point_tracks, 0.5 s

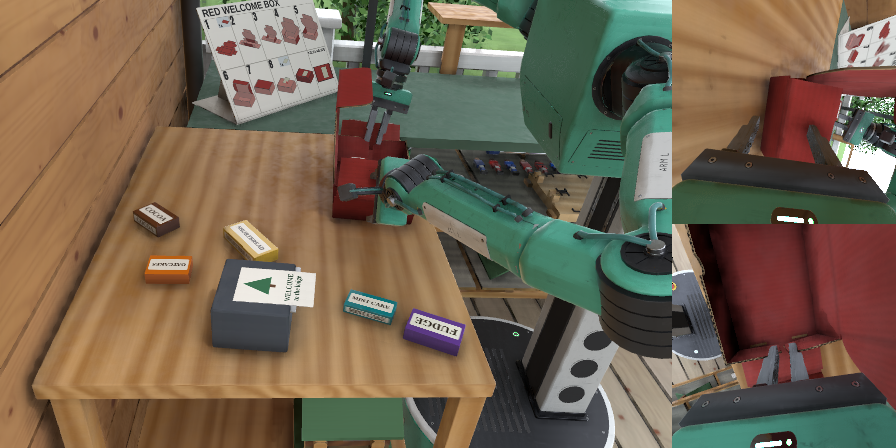R 88 -202 1279, -26 90 34, -97 -24 -10, 16. L 73 -50 1024, -23 5 97, 10 -99 7, 71. Base. Camera 605, 8 -83 -55
0: (387.5, 85.4, 1.238)
1: (380.0, 138.2, 1.281)
2: (365.3, 134.4, 1.278)
10: (395.5, 189.8, 0.907)
11: (376.3, 172.6, 1.027)
12: (371.7, 220.5, 1.021)
base: (0.000, 0.000, 0.000)

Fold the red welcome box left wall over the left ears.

0: (386.9, 88.8, 1.243)
1: (379.9, 141.4, 1.286)
2: (364.7, 137.5, 1.283)
10: (394.3, 193.7, 0.931)
11: (373.9, 175.0, 1.049)
12: (369.4, 221.9, 1.045)
